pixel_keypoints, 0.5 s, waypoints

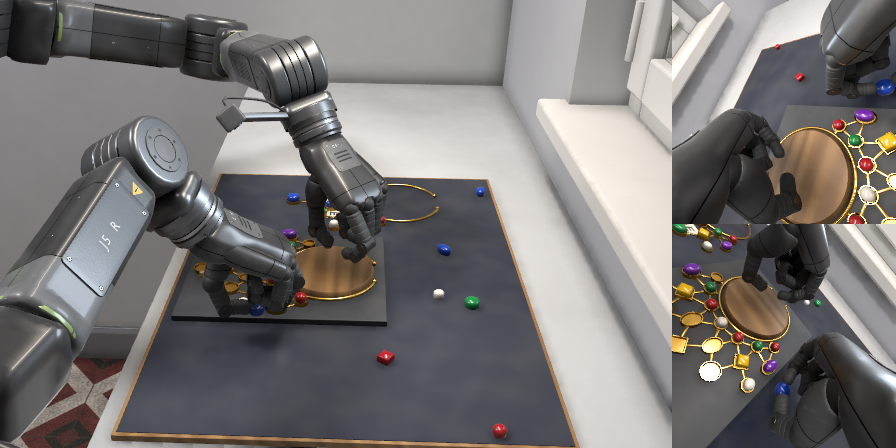R -83 97 776, -1 88 48, 95 -14 27, 4, tips 17 33 106, 18 60 108, 6 44 66, -9 40 58, -21 41 53. L 4 36 868, -2 87 49, -67 -37 64, 9, tips 18 -30 107, 18 -64 108, 7 -44 74, -10 -40 65, -21 -39 58. Base. Camera 491, 1 -88 -48

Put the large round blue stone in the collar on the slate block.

R364421617365560610380556608t500507497i501494497m500501496r499501499l500500499 L606454472591584472605599474t500500500i500500501m500500501r500500500l500500502 B500500500
